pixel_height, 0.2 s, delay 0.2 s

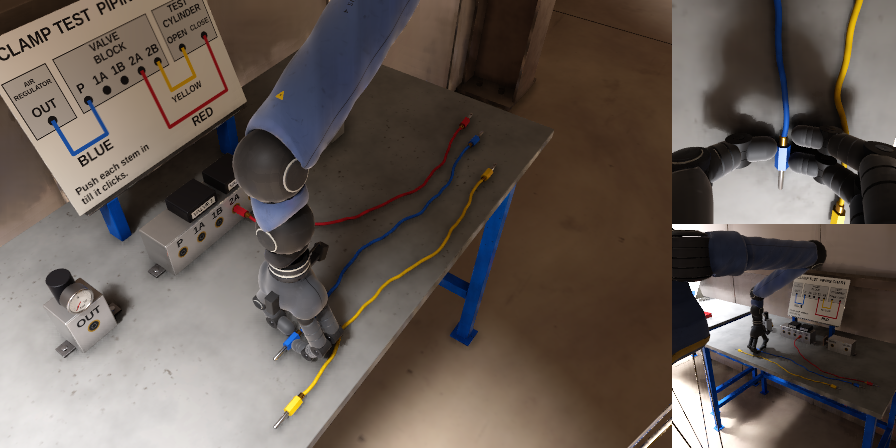R -69 802 506, 0 100 -1, 80 -1 -60, 12, tips 0 -19 159, 15 16 160, -15 16 160. Base. Camera 807, 0 73 69, 100 1 0

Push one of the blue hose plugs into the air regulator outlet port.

R296336006500500500496t500500500i500492500m500498500 B500500500
